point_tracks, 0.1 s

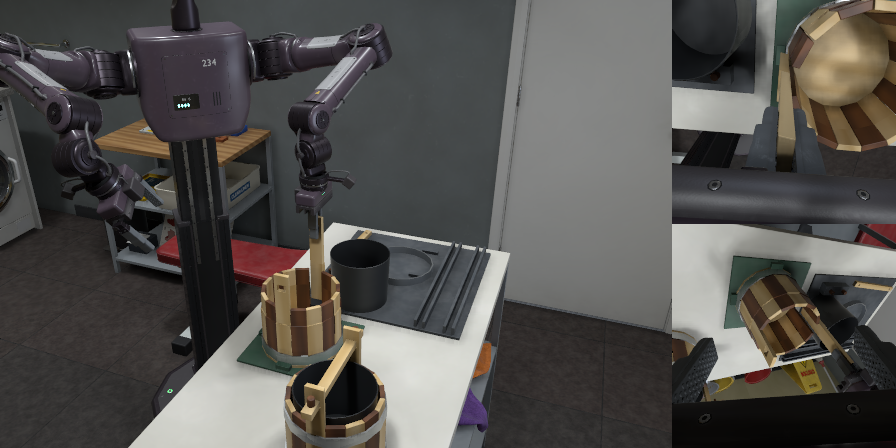R -376 -2 1262, 44 57 70, -3 -77 64, 110. L -50 20 1498, 1 89 46, -38 43 -82, 9. Base. Camera 1778, -1 -89 -45
0: (110.0, 186.3, 1.178)
1: (145.4, 247.3, 1.220)
2: (155.8, 198.3, 1.304)
10: (313.2, 185.7, 1.443)
11: (312.1, 233.8, 1.486)
12: (316.9, 228.6, 1.510)
base: (0.000, 0.000, 0.000)

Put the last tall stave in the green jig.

0: (110.8, 186.0, 1.179)
1: (146.1, 247.1, 1.221)
2: (156.5, 198.1, 1.304)
10: (313.9, 194.9, 1.452)
11: (313.6, 241.8, 1.498)
12: (316.9, 238.2, 1.514)
